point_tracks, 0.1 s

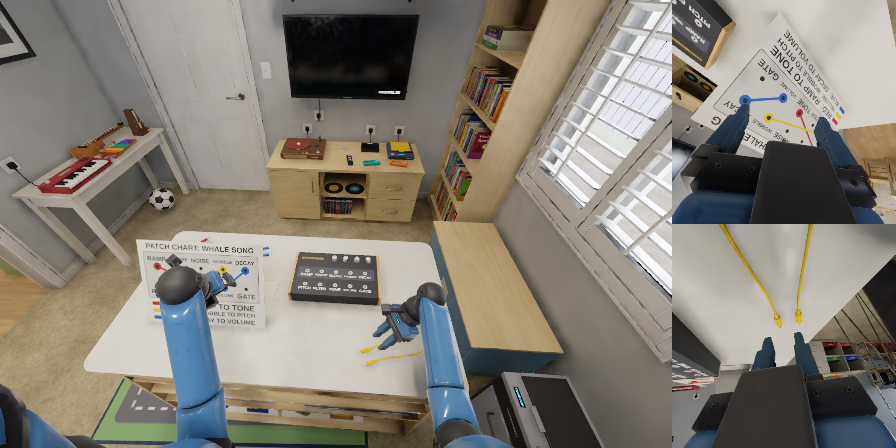R 138 356 797, -53 72 44, 31 65 -70, 30. L -333 188 713, -14 31 94, -82 49 -28, 94. Base. Camera 883, 0 -73 -68
0: (405.3, 317.0, 0.744)
1: (376.5, 331.5, 0.814)
2: (383.4, 347.0, 0.780)
10: (197.8, 288.3, 0.600)
11: (193.3, 303.6, 0.697)
12: (232.9, 280.0, 0.729)
base: (0.000, 0.000, 0.000)

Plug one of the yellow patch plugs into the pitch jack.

0: (401.3, 319.0, 0.755)
1: (373.1, 333.1, 0.825)
2: (379.8, 348.5, 0.791)
10: (197.8, 288.2, 0.601)
11: (193.3, 303.6, 0.698)
12: (233.0, 279.9, 0.730)
